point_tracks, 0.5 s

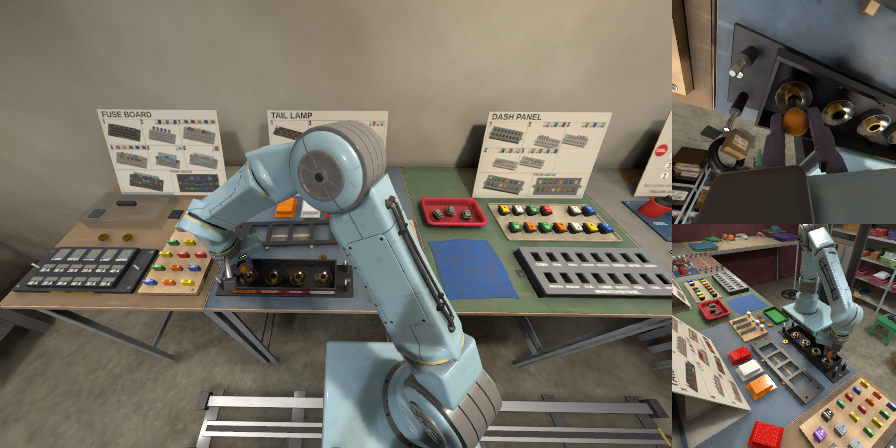R -258 121 616, 1 66 75, 83 -42 36, 24. Base. Camera 615, 0 -66 -76
0: (221.0, 241.4, 0.526)
1: (229.8, 272.6, 0.608)
2: (246.0, 264.6, 0.624)
base: (0.000, 0.000, 0.000)

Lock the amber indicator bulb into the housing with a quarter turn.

0: (224.3, 246.2, 0.542)
1: (234.1, 274.5, 0.627)
2: (246.6, 269.6, 0.637)
